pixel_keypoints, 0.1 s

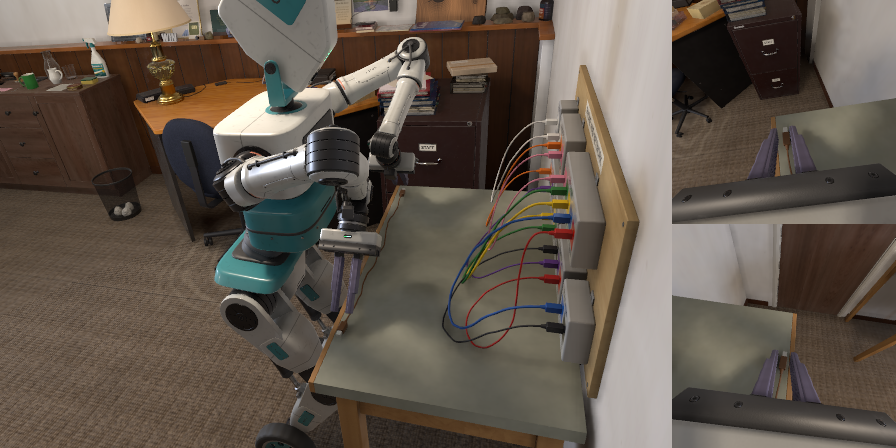R 14 180 1078, -13 98 -15, -94 -7 32, 22. L 201 -136 1555, 29 28 92, 94 8 -32, 22. Base. Camera 769, -11 -85 -52

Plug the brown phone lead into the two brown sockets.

R511549508514631508496627508 L556418505570440504557438504 B500500500
